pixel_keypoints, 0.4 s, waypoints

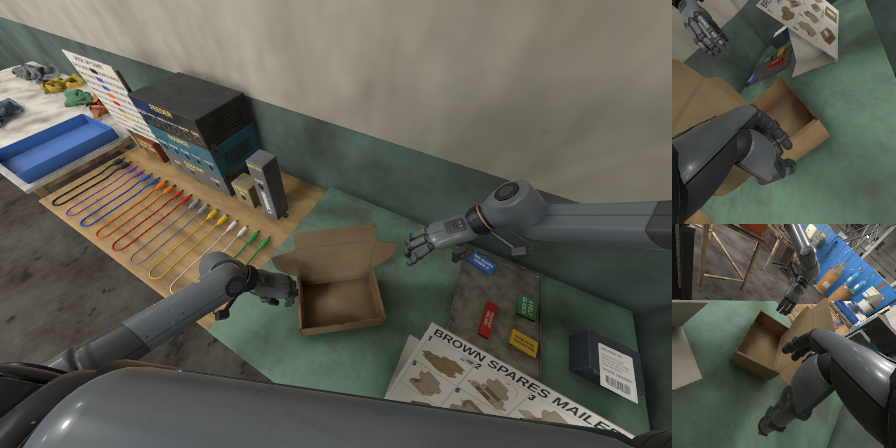R 246 87 617, 1 60 80, -100 -2 2, 96, tips 17 -11 122, 29 104 124, 6 105 125, -18 105 121. L -156 222 695, -1 60 80, -99 9 -8, 15, tips 17 -32 124, 25 -63 125, 6 -63 124, -14 -63 121. Base. Camera 1590, 0 -60 -80

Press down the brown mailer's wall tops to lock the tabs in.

Rt500500500i500500500m500500500r500500500 L436589499436616499453613500t500508500i501493500m500493500r499493500 B500500500
